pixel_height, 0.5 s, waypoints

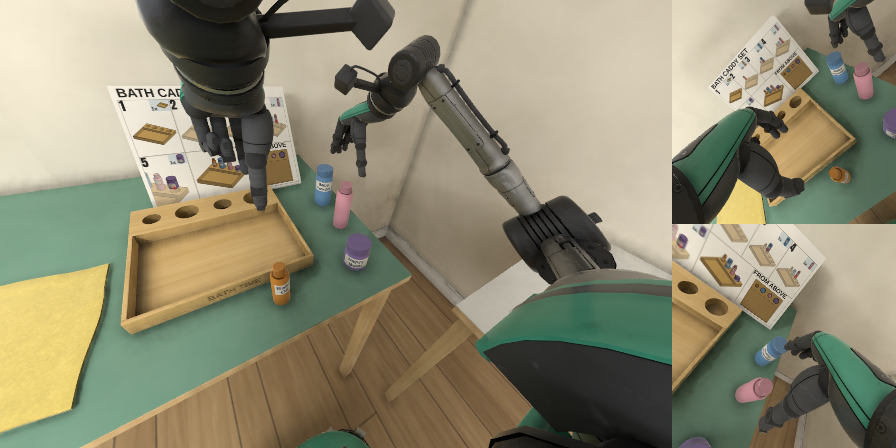R 52 222 478, 0 100 0, -48 0 88, 96, tips 15 -12 123, 21 106 124, 4 106 125, -13 107 122, -28 104 102. L -88 161 257, 0 100 0, 37 0 -93, 70, tips 15 -5 124, 24 -90 126, 6 -89 125, -10 -40 66, -21 -39 60. Base. Head -31 31. Camera 425, 7 66 75, 99 -11 0

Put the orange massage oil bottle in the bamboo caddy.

R347158203500500500500 L281258125500528500493t500497500i500503500m500503500r500499500l500500501 B500500500
